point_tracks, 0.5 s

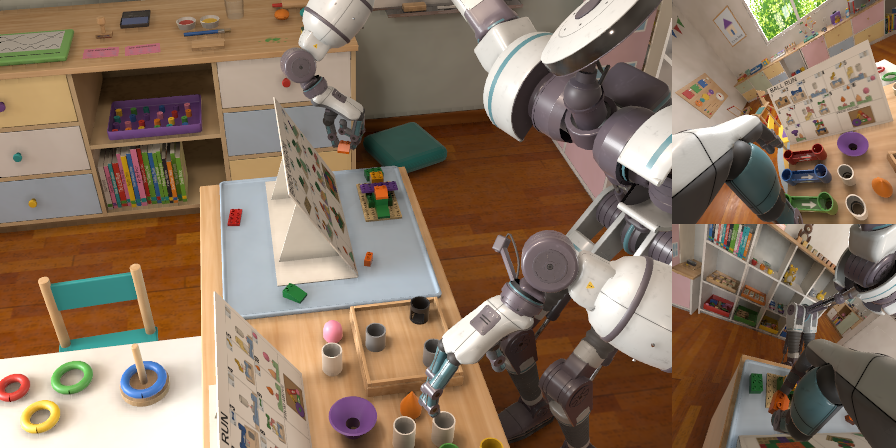R 26 -216 2039, 1 78 63, 96 16 -21, 14, tips 21 32 153, 23 77 155, 9 55 79. L 207 254 1243, 1 78 63, 86 -33 40, 119, tips 22 14 152, 30 -130 154, 6 -130 154. Camera 1255, -2 -78 -63
0: (344.7, 101.7, 1.964)
1: (338.5, 140.5, 2.043)
2: (351.1, 142.3, 2.036)
3: (0.021, 0.032, 0.153)
4: (0.023, 0.077, 0.155)
5: (0.009, 0.055, 0.079)
10: (470.7, 328.9, 1.168)
11: (496.9, 363.0, 1.270)
12: (428.8, 398.9, 1.215)
13: (0.022, 0.014, 0.152)
14: (0.030, -0.130, 0.154)
15: (0.006, -0.130, 0.154)

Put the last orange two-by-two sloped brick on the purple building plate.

0: (375.8, 124.4, 1.918)
1: (371.3, 164.4, 1.994)
2: (379.0, 164.0, 1.994)
3: (0.023, 0.049, 0.149)
4: (0.026, 0.060, 0.150)
10: (470.8, 329.0, 1.168)
11: (496.9, 363.1, 1.270)
12: (428.8, 398.9, 1.215)
